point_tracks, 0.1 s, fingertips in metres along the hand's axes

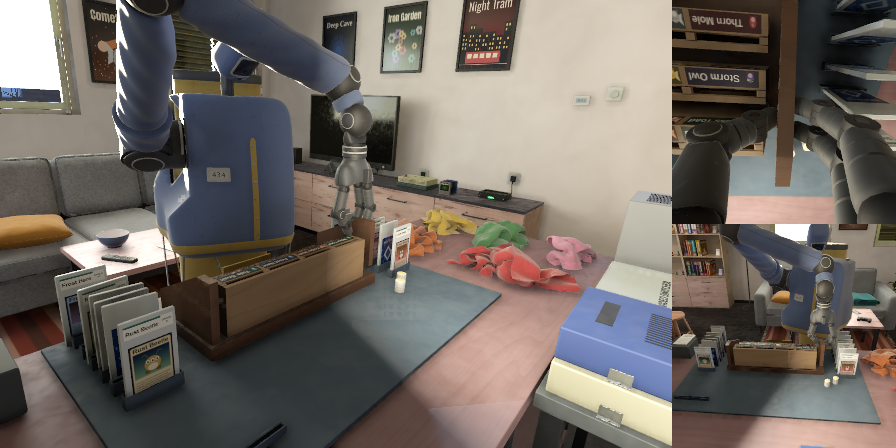R 41 8 1015, -2 95 30, 67 -21 71, 9, tips 0 -15 175, 15 16 177, -15 16 177. Base. Camera 436, 4 -96 -28
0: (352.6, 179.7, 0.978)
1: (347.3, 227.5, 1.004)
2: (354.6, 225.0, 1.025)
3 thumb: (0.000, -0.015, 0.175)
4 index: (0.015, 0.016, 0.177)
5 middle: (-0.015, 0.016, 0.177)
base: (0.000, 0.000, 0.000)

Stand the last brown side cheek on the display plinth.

0: (353.2, 179.5, 0.979)
1: (349.0, 226.9, 1.009)
2: (354.0, 225.2, 1.023)
3 thumb: (0.000, 0.016, 0.158)
4 index: (0.015, -0.010, 0.165)
5 middle: (-0.015, -0.010, 0.165)
